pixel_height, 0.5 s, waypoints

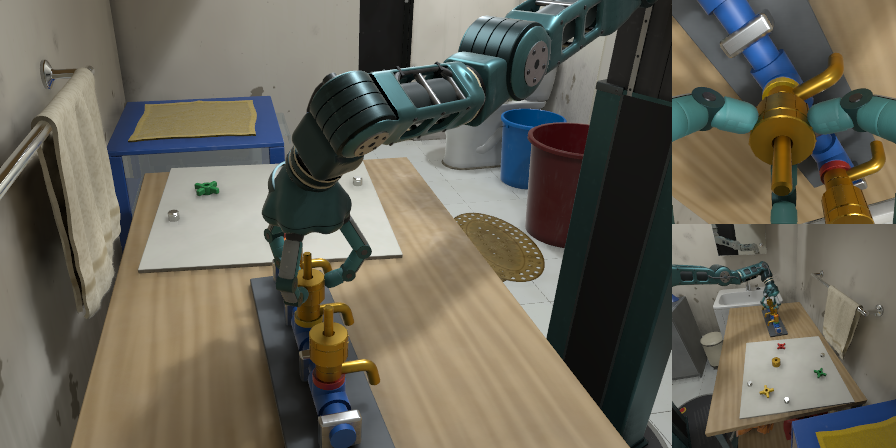R -31 403 610, 0 100 0, 67 0 -74, 36, tips 0 -27 136, 22 13 137, -23 14 137. Base. Camera 504, 0 46 89, 100 0 0

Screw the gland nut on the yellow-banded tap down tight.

R307287101500474500511t500495500i506504500m496502499 B500500500
